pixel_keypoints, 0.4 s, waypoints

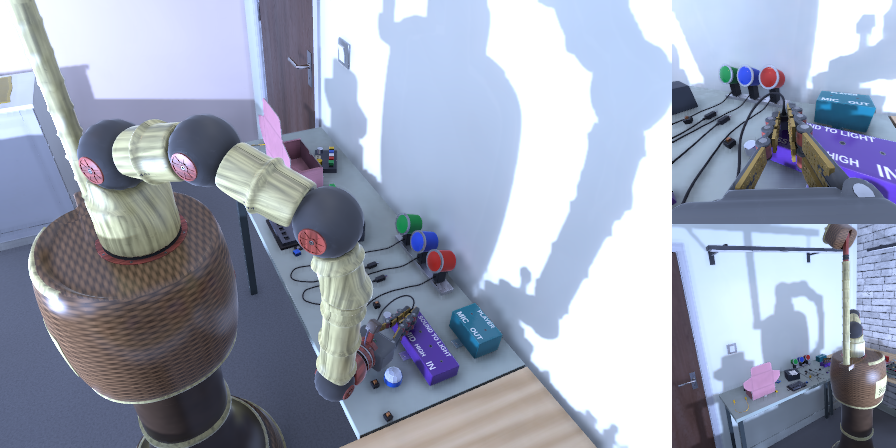R 176 223 1190, 65 -36 67, 76 42 -50, 11. Base. Camera 992, 1 -77 -63

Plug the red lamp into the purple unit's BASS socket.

R542670499567630497574637502 B500500500
